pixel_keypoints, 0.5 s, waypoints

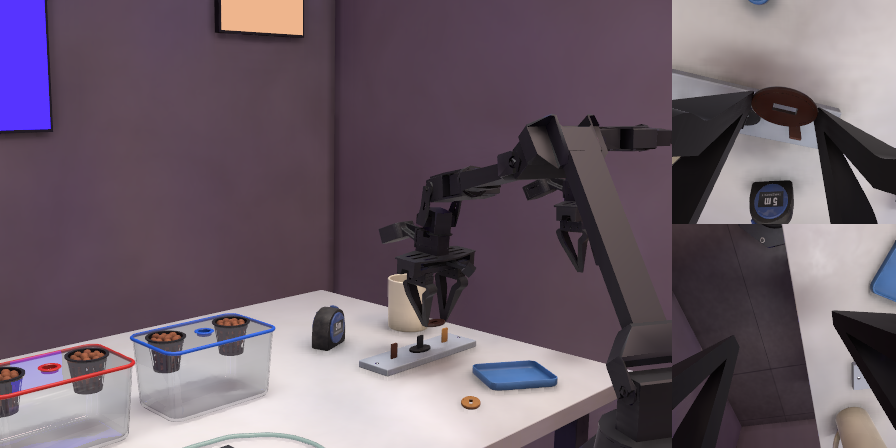R 421 63 1393, 4 99 14, -68 13 -72, 66. L 154 147 1325, -5 98 20, -73 10 -68, 43. Camera 446, 1 -99 -16

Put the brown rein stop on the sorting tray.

R749448500 L671552475653668478673659474
